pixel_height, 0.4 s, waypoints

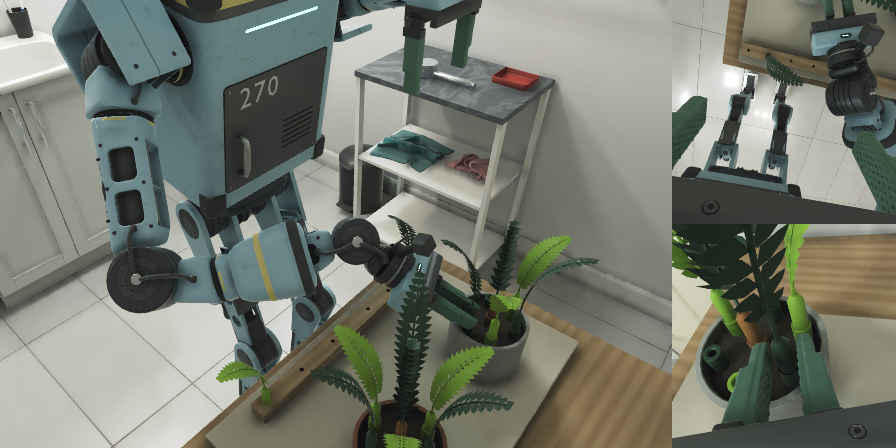R 201 604 545, 84 47 -28, -32 0 -95, 20. L 136 275 685, 0 100 0, -65 0 -76, 110. Base. Camera 730, 0 62 79, 100 0 0

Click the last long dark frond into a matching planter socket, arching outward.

R467312127500500500500 L436069455 B500500500
